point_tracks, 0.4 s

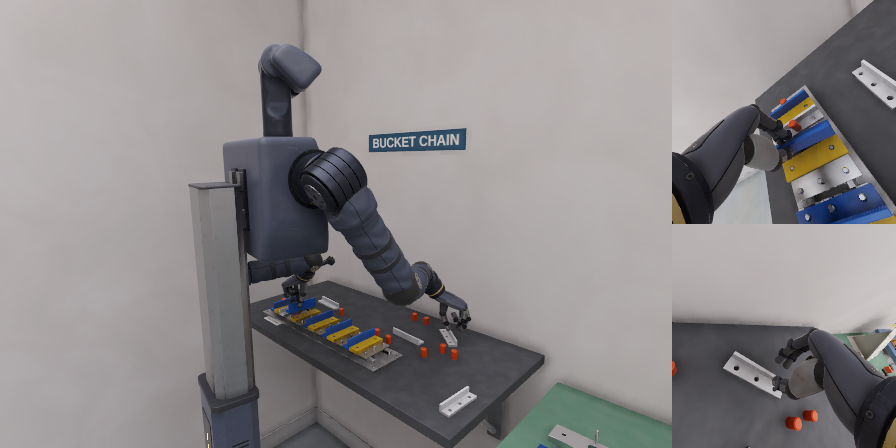R 386 335 1275, 7 98 18, 100 -7 -2, 19, tips 15 30 125, 24 64 126, 6 63 126, -10 40 66, -21 39 60. L -141 293 1437, -1 98 22, 67 17 -73, 0, tips 15 -38 124, 25 -52 126, 7 -54 125, -10 -43 56, -22 -41 51. Base. Camera 617, -2 -98 -18
0: (452.1, 290.5, 1.254)
1: (446.9, 325.7, 1.275)
2: (458.7, 324.9, 1.275)
3: (0.015, 0.030, 0.125)
4: (0.024, 0.064, 0.126)
5: (0.006, 0.063, 0.126)
6: (-0.010, 0.040, 0.066)
7: (-0.021, 0.039, 0.060)
10: (296.3, 271.6, 1.410)
11: (298.3, 303.3, 1.429)
12: (295.1, 301.6, 1.444)
13: (0.015, -0.038, 0.124)
14: (0.025, -0.052, 0.126)
15: (0.007, -0.054, 0.125)
16: (-0.010, -0.043, 0.056)
17: (-0.022, -0.041, 0.051)
base: (0.000, 0.000, 0.000)

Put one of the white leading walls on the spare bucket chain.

0: (451.7, 291.7, 1.256)
1: (446.4, 326.8, 1.277)
2: (458.3, 326.0, 1.277)
5: (0.007, 0.064, 0.126)
6: (-0.010, 0.040, 0.065)
7: (-0.022, 0.040, 0.059)
10: (295.8, 272.0, 1.409)
11: (298.1, 303.5, 1.430)
12: (294.8, 301.8, 1.444)
13: (0.020, -0.062, 0.113)
14: (0.021, -0.039, 0.120)
15: (0.005, -0.043, 0.119)
16: (-0.010, -0.044, 0.056)
